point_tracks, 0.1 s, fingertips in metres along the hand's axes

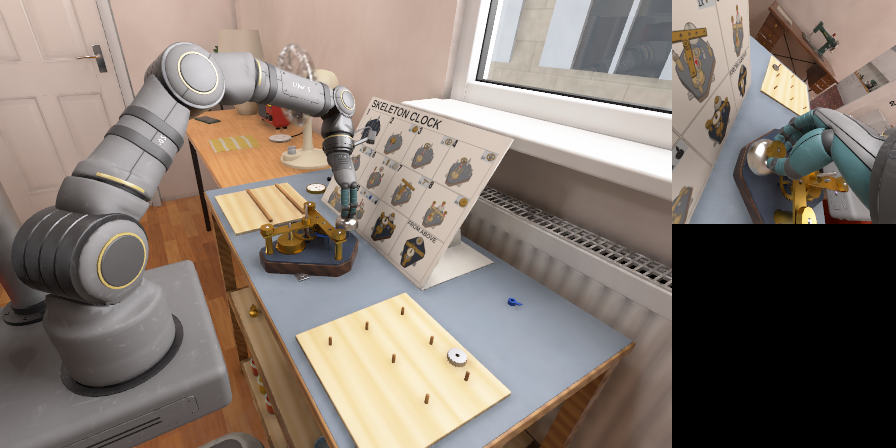R 22 -29 726, -1 87 50, 9 50 -86, 18, tips 12 23 104, 20 54 105, 5 53 105. Base. Camera 428, 1 -87 -50
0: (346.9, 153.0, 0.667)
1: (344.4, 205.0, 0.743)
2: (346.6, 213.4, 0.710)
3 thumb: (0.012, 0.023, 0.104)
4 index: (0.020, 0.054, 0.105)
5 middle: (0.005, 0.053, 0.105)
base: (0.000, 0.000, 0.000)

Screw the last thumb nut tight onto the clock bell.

0: (346.8, 152.1, 0.667)
1: (344.7, 205.8, 0.736)
2: (346.1, 210.9, 0.716)
3 thumb: (0.015, 0.033, 0.101)
4 index: (0.019, 0.049, 0.103)
5 middle: (0.005, 0.048, 0.103)
